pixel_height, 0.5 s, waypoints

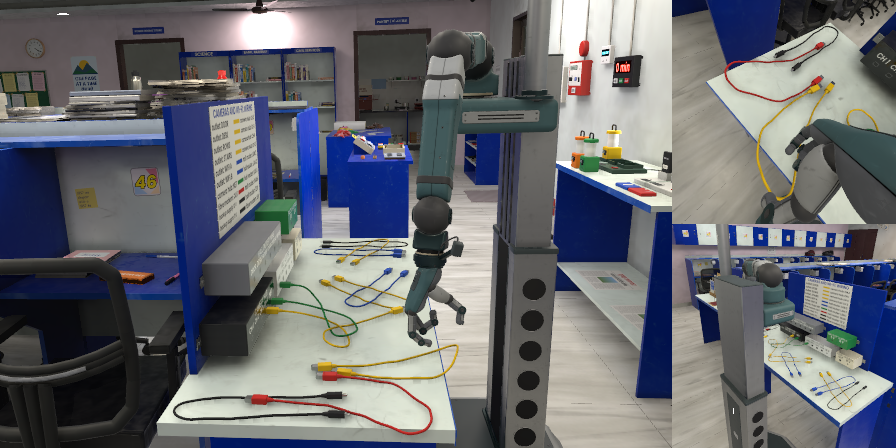R 203 484 1014, 55 83 -10, -83 54 -13, 40, tips 16 9 116, 15 85 116, 6 44 75. Base. Camera 546, -1 24 97, 100 3 0

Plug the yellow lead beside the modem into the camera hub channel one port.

R432320089491466514500t499500500i500500500m500500500
